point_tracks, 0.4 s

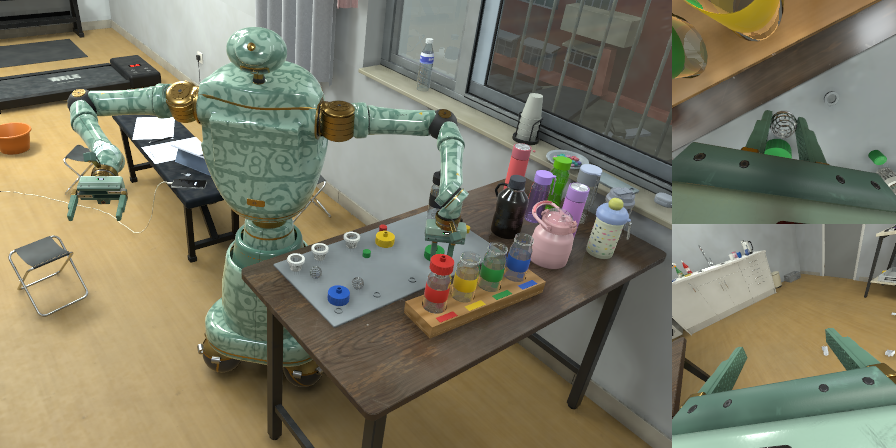R -625 -23 1578, 7 76 -64, -100 0 -10, 110. L 304 103 1771, -6 85 53, -99 -11 6, 33. Base. Camera 1840, 6 -84 -54
0: (102.3, 180.9, 1.655)
1: (119.8, 214.1, 1.584)
2: (68.0, 214.2, 1.572)
10: (445.7, 223.6, 1.708)
11: (430.2, 257.5, 1.773)
12: (448.5, 259.5, 1.769)
base: (0.000, 0.000, 0.000)

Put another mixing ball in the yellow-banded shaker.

0: (102.3, 180.9, 1.655)
1: (119.8, 214.2, 1.584)
2: (68.0, 214.3, 1.572)
10: (453.8, 196.2, 1.645)
11: (439.1, 232.5, 1.710)
12: (454.6, 234.2, 1.707)
